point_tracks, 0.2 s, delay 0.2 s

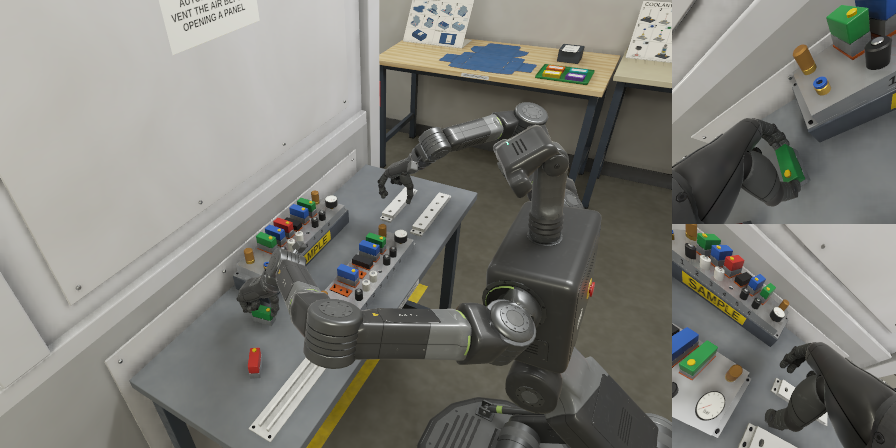R 184 -83 1488, 5 80 59, -85 -28 45, 64, tips 15 7 124, 24 86 125, 6 87 125, -10 40 66, -21 39 60. L -193 224 1278, 5 80 60, 92 19 -33, 50, tips 15 -14 124, 23 -79 125, 6 -79 125, -10 -40 64, -21 -39 57. Base. Camera 970, -6 -80 -60
0: (396.3, 160.9, 1.417)
1: (408.0, 199.1, 1.469)
2: (382.9, 192.1, 1.507)
3: (0.015, 0.007, 0.124)
4: (0.024, 0.086, 0.125)
5: (0.006, 0.087, 0.125)
6: (-0.010, 0.040, 0.066)
7: (-0.021, 0.039, 0.060)
10: (254.2, 274.8, 1.206)
11: (273.0, 311.9, 1.266)
12: (249.7, 305.3, 1.290)
13: (0.015, -0.014, 0.124)
14: (0.023, -0.079, 0.125)
15: (0.006, -0.079, 0.125)
16: (-0.010, -0.040, 0.064)
17: (-0.021, -0.039, 0.057)
base: (0.000, 0.000, 0.000)

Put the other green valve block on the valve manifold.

0: (396.1, 160.9, 1.417)
1: (407.9, 199.2, 1.469)
2: (382.8, 192.1, 1.508)
6: (-0.010, 0.041, 0.066)
10: (253.4, 271.0, 1.200)
11: (269.7, 307.8, 1.262)
12: (251.4, 302.6, 1.280)
13: (0.020, -0.062, 0.106)
14: (0.021, -0.054, 0.119)
15: (0.005, -0.055, 0.117)
16: (-0.010, -0.040, 0.059)
17: (-0.020, -0.040, 0.054)
